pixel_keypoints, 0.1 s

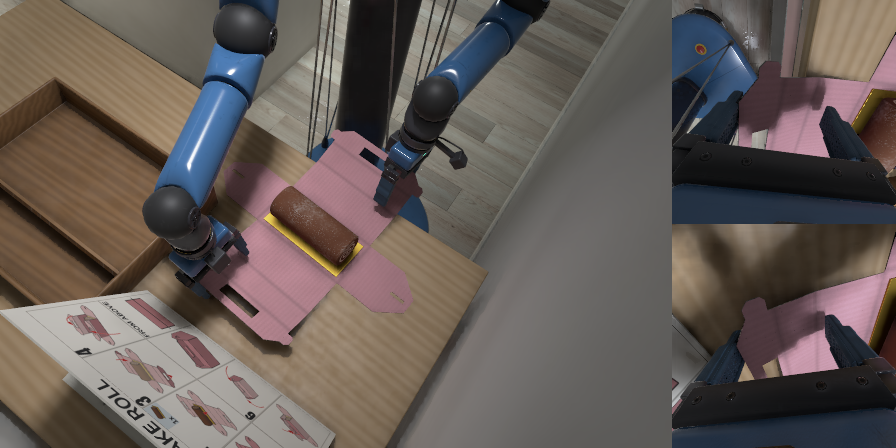R -209 83 879, 10 44 89, 62 -73 29, 94. L 122 -79 990, -21 59 78, -60 55 -58, 94. Base. Camera 1722, 8 -47 -88

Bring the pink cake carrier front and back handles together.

R368506484370584486411518486 L575376468540462472570419473
